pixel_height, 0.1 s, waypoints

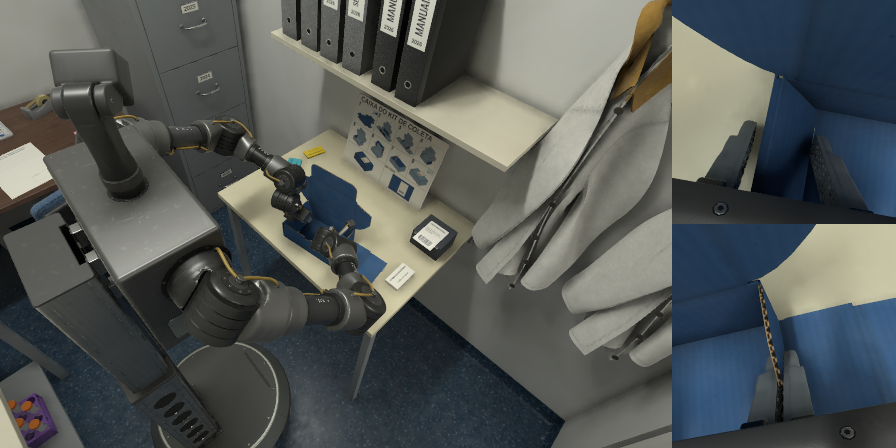R 94 1113 817, 37 79 49, 80 0 -60, 2. L -63 1099 943, 23 86 46, 79 11 -60, 50. Base. Camera 1138, 4 77 64, 100 -5 0

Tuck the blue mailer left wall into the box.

R345246020501501500498 L301214037497500496498 B500500500
